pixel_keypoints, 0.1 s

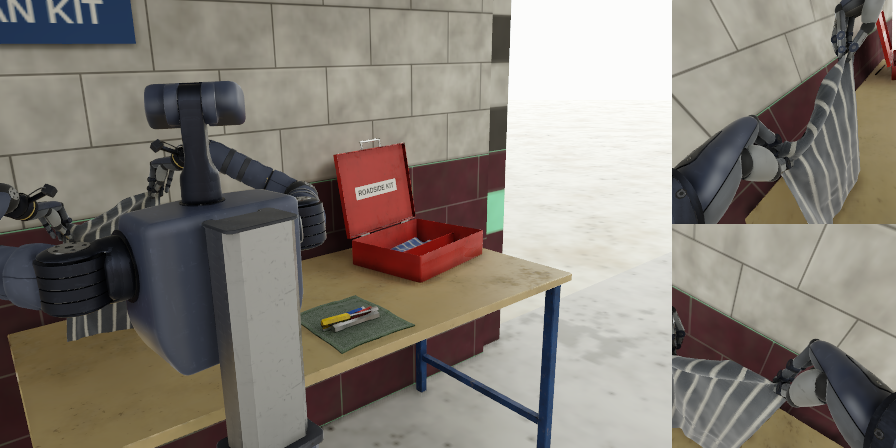R -526 -90 1552, -40 87 28, -64 -49 60, 0, tips 16 40 125, 22 49 125, 8 48 126, -13 47 121, -28 49 109. L -711 29 1447, 30 77 56, 9 56 -82, 0, tips 15 -43 124, 22 -51 126, 4 -48 126, -13 -47 122, -28 -49 110. Base. Camera 697, -4 -97 -25

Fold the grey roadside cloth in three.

R329399501t503533484i497482491m497491494l500500500 L210472504235528504237521504t503470485i497518491m501509495r500500500l500500500 B500500500
